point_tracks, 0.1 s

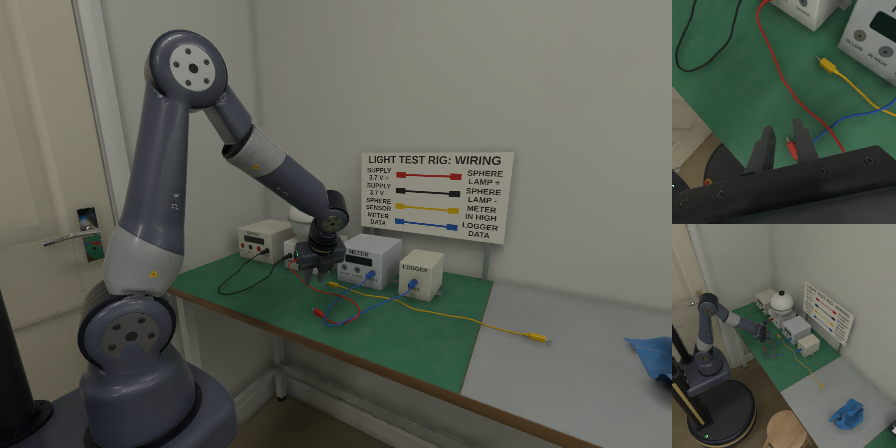R -56 136 791, -20 73 66, 90 -13 41, 25. Base. Camera 412, -2 -97 -24
0: (320.8, 244.7, 0.712)
1: (304.5, 279.1, 0.781)
2: (321.0, 275.5, 0.800)
base: (0.000, 0.000, 0.000)

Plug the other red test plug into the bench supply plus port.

0: (330.1, 253.8, 0.692)
1: (309.9, 289.9, 0.754)
2: (325.6, 284.9, 0.778)
